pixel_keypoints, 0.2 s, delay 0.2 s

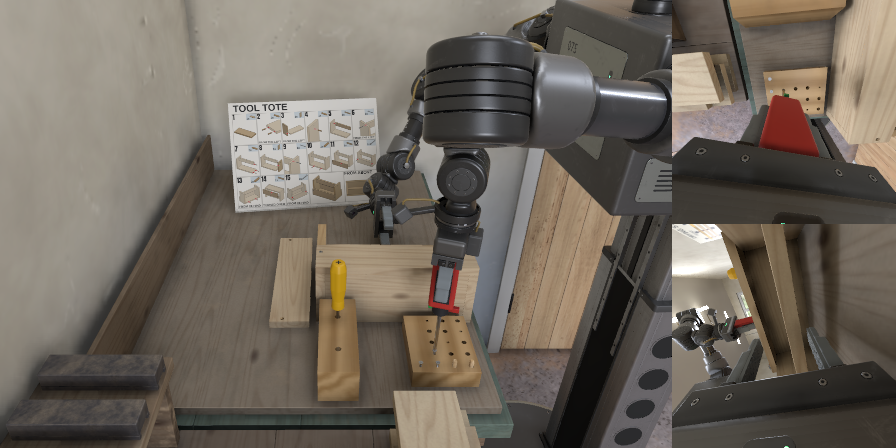R 118 33 1216, 0 58 -81, -2 81 58, 62. L 179 103 878, -4 86 51, 29 -48 83, 42. Base. Camera 741, 1 -86 -51

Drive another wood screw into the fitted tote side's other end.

R546476500 L620471479610554477606580485 B500500500
